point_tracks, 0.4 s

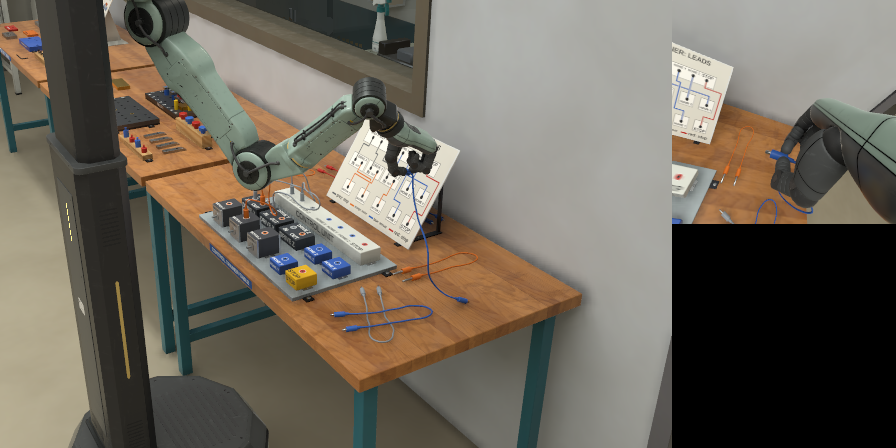R 170 -113 1936, -5 79 61, 95 -16 28, 0, tips 23 42 129, 25 66 131, 8 54 76, -13 52 68. Base. Camera 1078, 1 -90 -44
0: (413.1, 130.1, 1.864)
1: (403.9, 175.1, 1.934)
2: (411.8, 173.8, 1.939)
3: (0.023, 0.042, 0.129)
4: (0.025, 0.066, 0.131)
5: (0.008, 0.054, 0.076)
6: (-0.013, 0.052, 0.068)
base: (0.000, 0.000, 0.000)

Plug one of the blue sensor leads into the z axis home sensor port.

0: (408.8, 134.8, 1.867)
1: (398.4, 179.4, 1.937)
2: (406.5, 178.3, 1.943)
3: (0.023, 0.047, 0.127)
4: (0.026, 0.060, 0.128)
6: (-0.013, 0.052, 0.067)
